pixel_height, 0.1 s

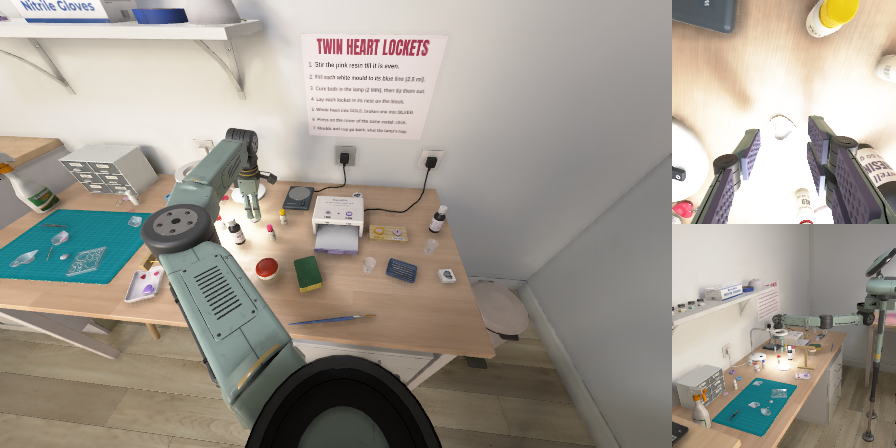R -289 526 601, -11 99 -2, 14 0 -99, 44. Base. Head 4 45. Camera 581, 0 71 71, 100 0 0

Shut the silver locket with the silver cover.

R254209050500500500500
